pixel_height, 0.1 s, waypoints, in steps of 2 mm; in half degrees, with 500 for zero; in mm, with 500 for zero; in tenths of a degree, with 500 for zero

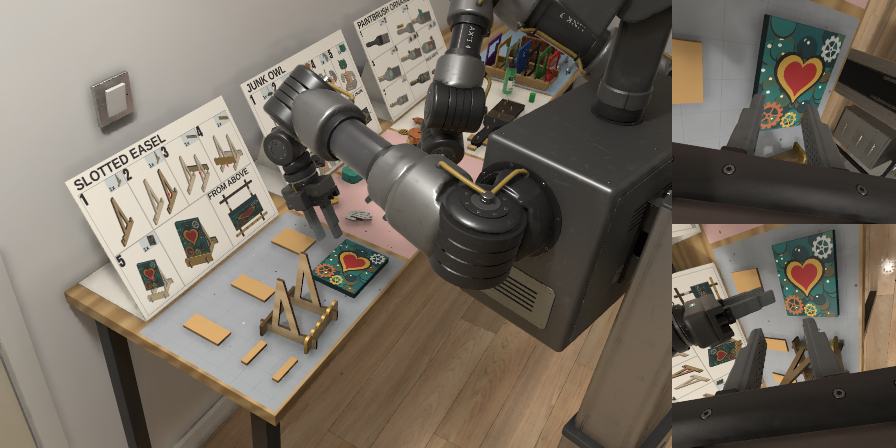R 108 747 1042, -42 86 28, 73 51 -47, 36. L 11 865 1104, 42 87 -27, 73 -50 -48, 36. Base. Camera 1791, 2 61 80, 100 -3 0

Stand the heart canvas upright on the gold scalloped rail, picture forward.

R377226495500499499500 L327231463500500500500 B499500501
